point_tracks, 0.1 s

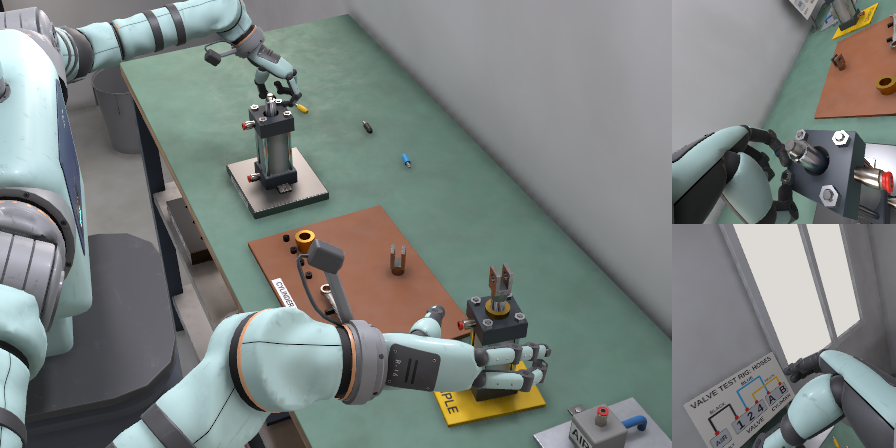R 128 94 799, 57 -16 81, 80 32 -50, 81, tips 13 -10 103, 18 89 104, 3 90 105. L -104 -221 1734, 3 78 62, -98 -10 16, 7, tips 8 -26 90, 21 -53 92, 6 -37 60. Base. Camera 1066, -3 -78 -62
0: (414.4, 375.1, 0.703)
1: (434.5, 312.0, 0.825)
2: (538.7, 356.9, 0.774)
3: (0.013, -0.010, 0.103)
4: (0.018, 0.089, 0.104)
5: (0.003, 0.090, 0.105)
10: (274.2, 45.1, 1.659)
11: (271.6, 103.0, 1.736)
12: (285.6, 104.0, 1.731)
13: (0.008, -0.026, 0.090)
14: (0.021, -0.053, 0.092)
15: (0.006, -0.037, 0.060)
base: (0.000, 0.000, 0.000)

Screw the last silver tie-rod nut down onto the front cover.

0: (413.9, 375.4, 0.703)
1: (434.2, 312.2, 0.824)
2: (538.4, 357.1, 0.774)
10: (274.0, 45.0, 1.659)
11: (270.9, 102.8, 1.736)
12: (286.1, 104.0, 1.731)
13: (0.015, -0.024, 0.090)
14: (0.015, -0.053, 0.092)
15: (0.006, -0.037, 0.059)
